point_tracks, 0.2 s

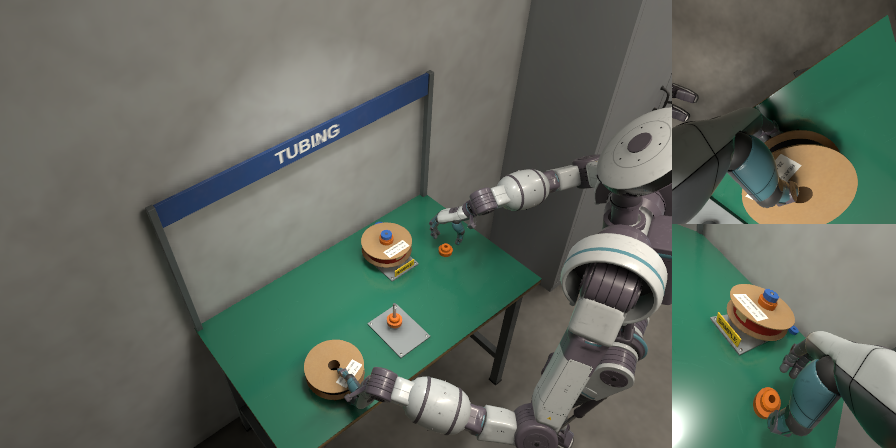R 438 52 2262, 6 71 70, -85 -33 41, 69, tips 22 13 153, 33 103 154, 9 103 154. L 28 513 1877, -53 -27 80, -27 -85 -46, 55, tips 22 -22 153, 34 -100 155, 9 -96 155. Base. Camera 1746, -7 -71 -70
0: (448.1, 214.3, 2.177)
1: (456.5, 239.9, 2.244)
2: (435.4, 232.3, 2.280)
3: (0.022, 0.013, 0.153)
4: (0.033, 0.103, 0.154)
5: (0.009, 0.103, 0.154)
10: (364.7, 398.3, 1.781)
11: (340.6, 371.1, 1.859)
12: (346.7, 387.7, 1.894)
13: (0.022, -0.022, 0.153)
14: (0.034, -0.100, 0.155)
15: (0.009, -0.096, 0.155)
base: (0.000, 0.000, 0.000)

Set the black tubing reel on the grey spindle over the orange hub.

0: (448.2, 214.2, 2.177)
1: (456.6, 239.9, 2.243)
2: (435.5, 232.3, 2.280)
3: (0.022, 0.012, 0.153)
5: (0.009, 0.102, 0.154)
10: (365.7, 399.6, 1.781)
11: (341.5, 371.3, 1.854)
12: (346.5, 386.7, 1.892)
13: (0.021, -0.025, 0.153)
14: (0.034, -0.100, 0.154)
15: (0.009, -0.097, 0.155)
